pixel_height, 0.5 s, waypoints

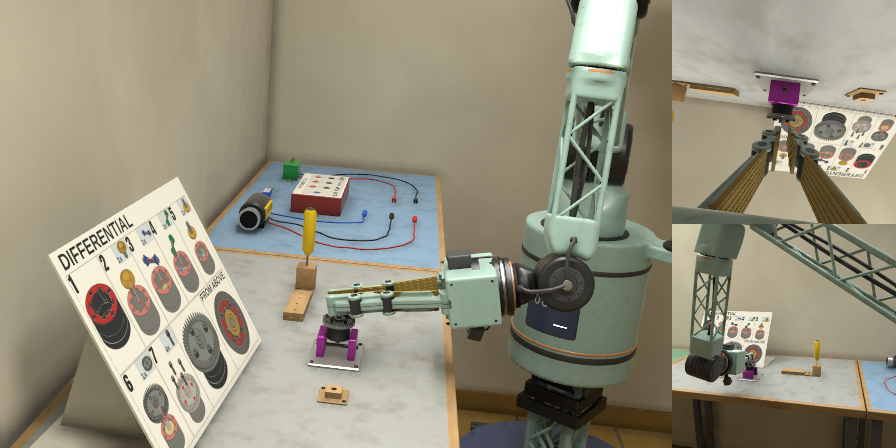R 46 485 1251, -97 21 10, -11 -1 -99, 14. Base. Camera 584, 2 28 96, 100 -7 0

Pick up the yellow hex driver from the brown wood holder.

R333263135457552487532 B500500500
